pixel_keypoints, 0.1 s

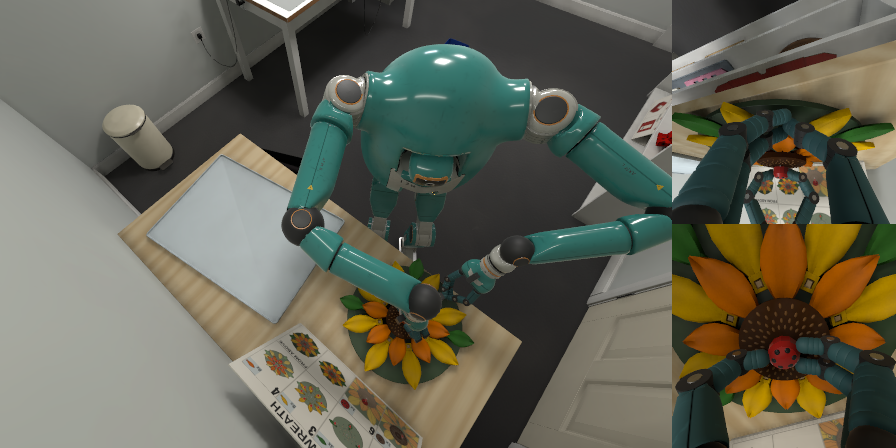R 190 258 846, 5 42 90, 49 78 -39, 24, tips 0 -22 128, 12 20 130, -12 18 129. L 324 202 887, -43 59 68, 45 80 -41, 0, tips 0 7 144, 12 0 144, -12 -2 146. Base. Camera 1711, -5 -43 -90

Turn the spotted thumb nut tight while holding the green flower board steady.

R576628499568632497569647502t500511494i500491496m500492496 L643574505613609505609600505t500499499i500497502m500500500 B500500500
